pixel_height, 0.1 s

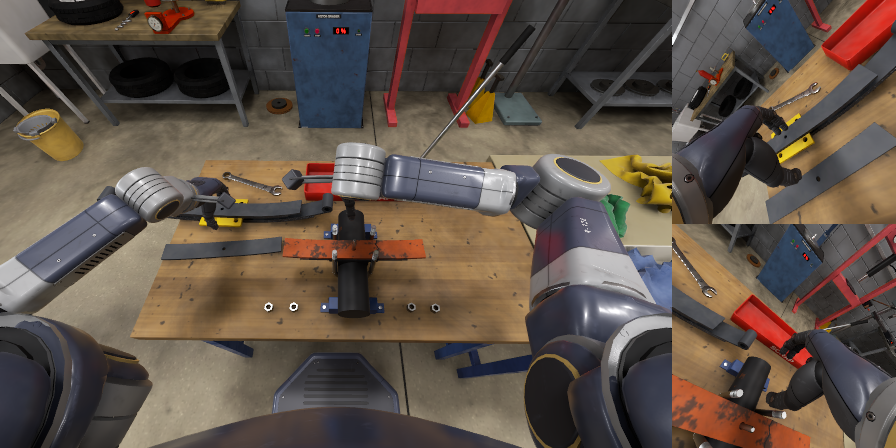R 35 446 363, 9 100 3, 2 -3 100, 65, tips 15 7 125, 24 86 125, 7 87 125, -10 40 66, -21 39 60. L -295 513 381, -9 100 3, -2 3 -100, 65, tips 15 -7 124, 23 -86 125, 7 -87 126, -10 -41 66, -21 -39 60. Base. Head 0 56. Camera 645, 0 83 56, 100 0 0

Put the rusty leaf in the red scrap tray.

R369206200499499503501t500499500i500500500m500500500r500500500l501500499 L234215143499499497500t500501500m500500500r500500500l500500500 B500500500
